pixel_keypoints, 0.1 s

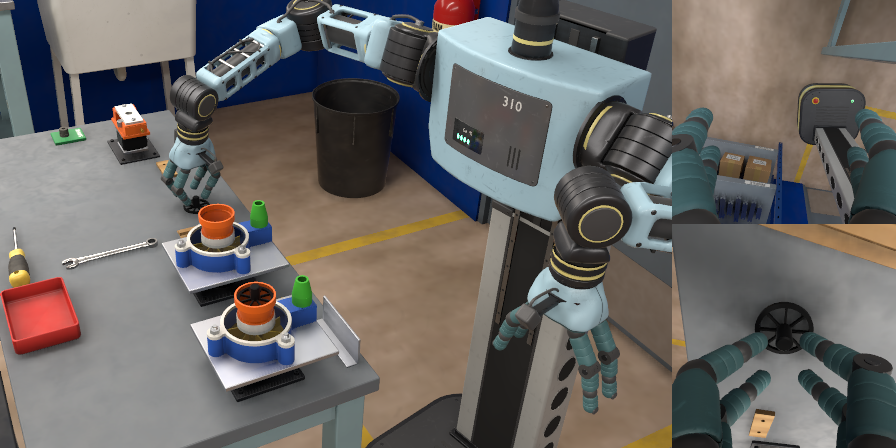R -293 -65 1569, -15 75 64, -73 35 -58, 25, tips 19 -21 131, 19 21 131, -19 20 131, -19 -20 131. L 261 167 930, -3 84 54, -64 -43 64, 112, tips 19 66 131, 19 -66 131, -19 -66 131, -19 66 131. Base. Camera 1682, 3 -84 -54

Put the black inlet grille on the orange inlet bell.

R357378500362446498348455502t500504500i500495500m500495500r500504500 L734587500672663500761753500 B500500500
